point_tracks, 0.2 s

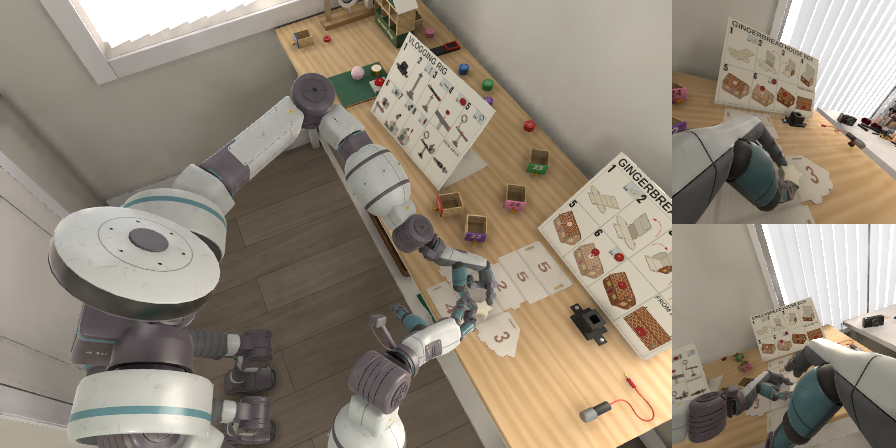R 205 184 960, 7 -29 95, 100 -4 -9, 119, tips 21 -14 152, 30 130 154, 6 130 155. L 375 202 1150, 29 95 12, -95 30 -9, 10, tips 22 -38 153, 23 -83 154, 9 -55 82. Base. Camera 1915, -9 -52 -85
0: (437.3, 337.0, 0.846)
1: (396.9, 308.2, 0.966)
2: (461.4, 306.5, 0.954)
3: (0.021, -0.014, 0.152)
4: (0.030, 0.130, 0.154)
5: (0.006, 0.130, 0.155)
10: (466.6, 257.3, 1.135)
11: (473.1, 302.2, 1.148)
12: (483.5, 298.6, 1.151)
13: (0.022, -0.038, 0.153)
14: (0.023, -0.083, 0.154)
15: (0.009, -0.055, 0.082)
base: (0.000, 0.000, 0.000)

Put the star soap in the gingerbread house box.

0: (437.3, 337.2, 0.846)
1: (396.9, 308.4, 0.966)
2: (461.5, 306.7, 0.954)
10: (464.1, 259.7, 1.148)
11: (471.9, 303.6, 1.162)
12: (478.9, 301.2, 1.164)
13: (0.022, -0.042, 0.152)
14: (0.023, -0.079, 0.153)
15: (0.009, -0.055, 0.083)
